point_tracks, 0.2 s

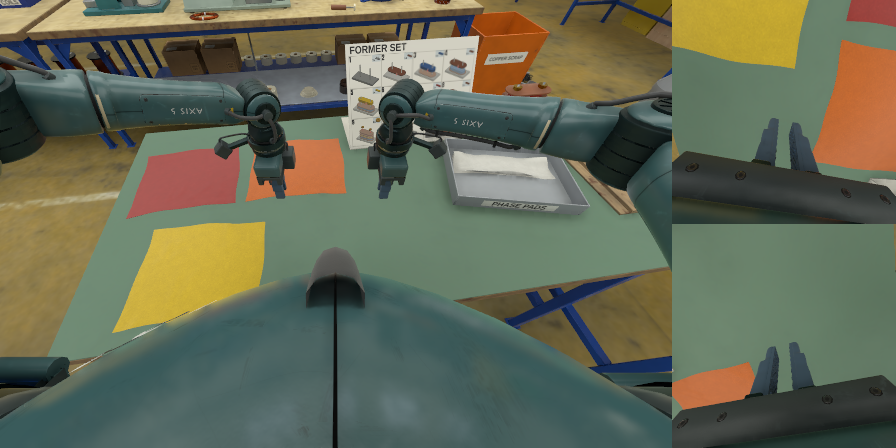R 110 -80 594, 0 57 82, 1 82 -57, 16. L -128 -80 593, 1 57 82, -1 -82 57, 16. Base. Head 0 55. Camera 1419, 0 -57 -82
0: (391.3, 146.8, 0.495)
1: (381.3, 183.0, 0.604)
2: (383.1, 194.5, 0.583)
10: (268.4, 146.6, 0.494)
11: (280.7, 183.0, 0.603)
12: (278.9, 194.5, 0.583)
base: (0.000, 0.000, 0.000)
head: (-0.002, 0.962)

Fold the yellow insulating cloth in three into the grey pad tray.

0: (391.1, 146.7, 0.494)
1: (381.1, 183.0, 0.603)
2: (382.9, 194.5, 0.583)
10: (267.9, 146.7, 0.494)
11: (280.3, 183.1, 0.603)
12: (278.6, 194.6, 0.583)
base: (-0.011, 0.036, 0.009)
head: (0.000, 0.961)
